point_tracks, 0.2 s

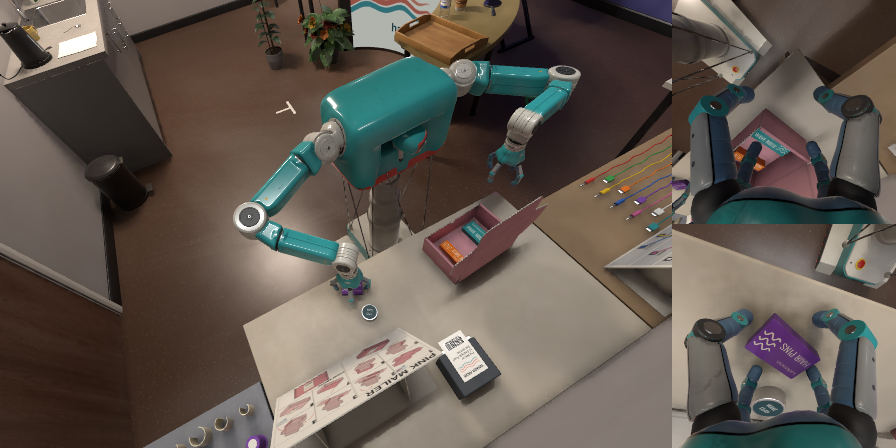R 54 216 1091, 12 56 82, 99 -6 -10, 86, tips 0 -50 123, 47 0 123, 0 49 123, -48 0 123. L 569 -172 1098, 11 57 81, 85 -48 22, 84, tips 0 49 123, 49 0 123, 0 -49 123, -49 0 123. Base. Camera 1035, -11 -56 -82
0: (347.7, 271.1, 0.992)
1: (335.4, 287.1, 1.096)
2: (366.3, 285.8, 1.085)
3: (0.000, -0.050, 0.123)
4: (0.047, 0.000, 0.123)
5: (0.000, 0.049, 0.123)
6: (-0.048, 0.000, 0.123)
10: (512.6, 146.3, 1.001)
11: (511.9, 166.3, 1.110)
12: (489.5, 179.9, 1.087)
13: (0.000, 0.049, 0.123)
14: (0.049, 0.000, 0.123)
15: (0.000, -0.049, 0.123)
16: (-0.049, 0.000, 0.123)
base: (0.000, 0.000, 0.000)

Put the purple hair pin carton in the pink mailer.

0: (347.8, 271.6, 0.994)
1: (336.5, 287.4, 1.098)
2: (365.4, 286.3, 1.087)
3: (0.000, -0.047, 0.123)
4: (0.042, 0.000, 0.123)
5: (0.000, 0.044, 0.123)
6: (-0.043, 0.000, 0.123)
10: (512.6, 146.3, 1.001)
11: (511.9, 166.3, 1.110)
12: (489.5, 179.8, 1.087)
